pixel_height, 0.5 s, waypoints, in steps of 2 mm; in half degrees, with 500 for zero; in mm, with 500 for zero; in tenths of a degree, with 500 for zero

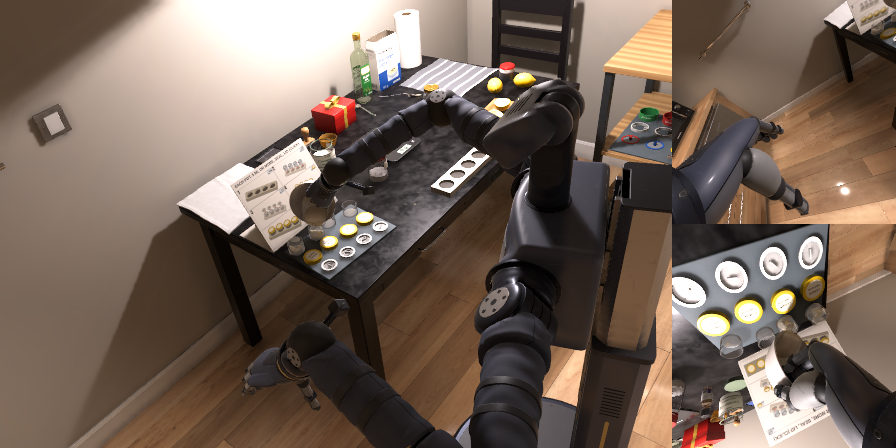R -175 966 1412, -5 31 95, -55 79 -29, 0, tips 15 39 124, 21 55 124, 4 50 125, -12 49 122, -28 51 108. L -216 846 622, 0 100 0, 85 0 -53, 96, tips 15 12 123, 21 -106 124, 4 -106 125, -13 -107 122, -28 -104 102. Base. Camera 1875, -9 61 78, 99 15 0

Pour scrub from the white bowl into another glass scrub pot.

R328184450448486513501t496525488i499489496m501494497r501495498l500499499 L286391514 B500500500
